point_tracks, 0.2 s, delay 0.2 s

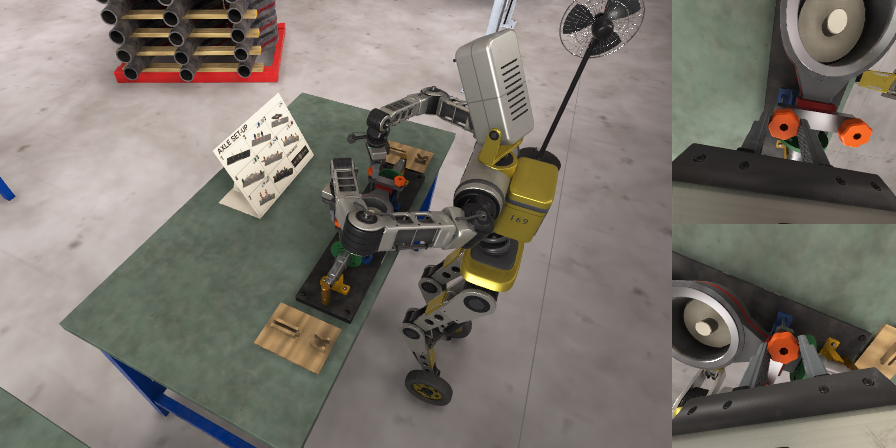R 134 -190 1453, 0 68 74, -15 -73 67, 39. L 16 -13 1287, -1 67 74, 87 37 -32, 39. Base. Camera 1933, 1 -68 -74
0: (375.3, 142.0, 1.364)
1: (374.5, 175.2, 1.433)
2: (371.0, 164.4, 1.473)
10: (340.6, 191.2, 1.198)
11: (348.2, 222.4, 1.278)
12: (331.8, 215.6, 1.297)
base: (0.000, 0.000, 0.000)

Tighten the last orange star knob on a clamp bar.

0: (375.1, 142.2, 1.364)
1: (368.2, 173.3, 1.439)
2: (376.7, 166.6, 1.465)
10: (340.5, 191.4, 1.198)
11: (341.4, 225.0, 1.270)
12: (338.5, 213.6, 1.303)
